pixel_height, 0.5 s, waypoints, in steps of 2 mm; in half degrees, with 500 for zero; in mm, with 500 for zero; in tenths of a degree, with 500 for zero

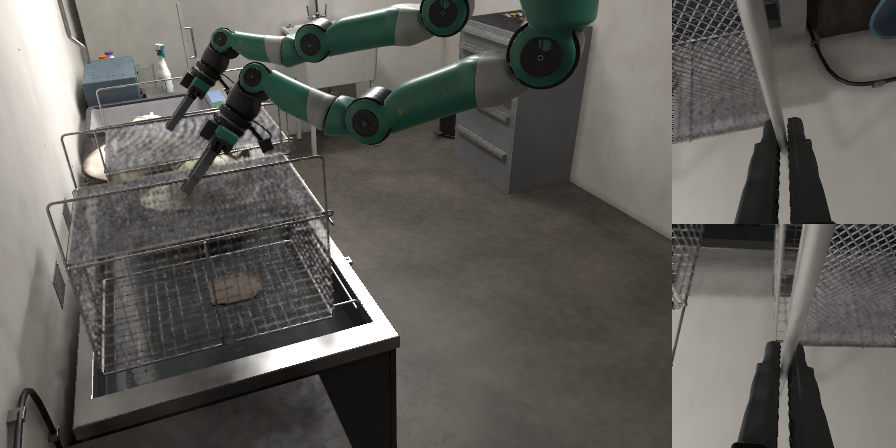R -438 471 1384, -64 72 -27, 33 -7 -94, 6. L -314 472 1019, -62 72 -30, 33 -11 -94, 6. Base. Camera 1686, -3 49 87, 100 6 0

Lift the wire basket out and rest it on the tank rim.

R169122610500500500495 L186182610500501500495 B500500500
